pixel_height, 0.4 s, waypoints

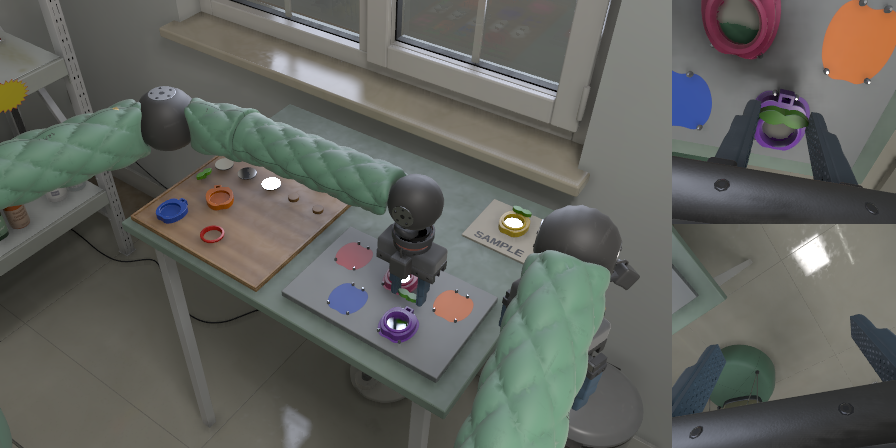R 241 726 528, 0 100 0, 57 0 -82, 110. L 106 919 830, -1 100 0, 80 0 -60, 41. Camera 995, -2 67 74, 100 2 0

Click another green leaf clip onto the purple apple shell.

R541364269500500500500 L408292075500500500490
